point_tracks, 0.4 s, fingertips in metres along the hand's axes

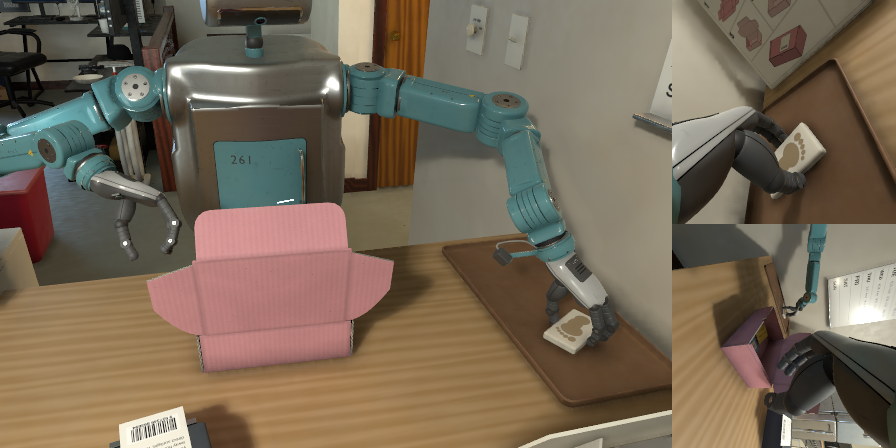R -303 41 850, 19 98 -11, 98 -19 2, 39, tips 15 20 124, 21 74 125, 4 74 125. L 408 178 896, 12 82 57, -66 -36 66, 52, tips 15 -14 124, 21 -81 125, 4 -82 125. Base. Camera 593, 1 -88 -47
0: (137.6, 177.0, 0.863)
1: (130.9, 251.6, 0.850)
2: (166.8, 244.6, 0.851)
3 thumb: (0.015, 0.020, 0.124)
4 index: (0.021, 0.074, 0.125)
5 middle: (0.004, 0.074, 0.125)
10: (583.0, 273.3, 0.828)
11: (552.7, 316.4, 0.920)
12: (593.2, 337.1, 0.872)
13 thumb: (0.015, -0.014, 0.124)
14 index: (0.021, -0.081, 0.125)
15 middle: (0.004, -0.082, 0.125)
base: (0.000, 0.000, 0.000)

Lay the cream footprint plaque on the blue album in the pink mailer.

0: (137.6, 177.0, 0.863)
1: (130.7, 251.6, 0.850)
2: (166.9, 244.5, 0.851)
10: (589.2, 251.7, 0.810)
11: (561.7, 299.9, 0.896)
12: (594.9, 315.9, 0.858)
13 thumb: (0.017, -0.040, 0.119)
14 index: (0.020, -0.061, 0.121)
15 middle: (0.004, -0.073, 0.123)
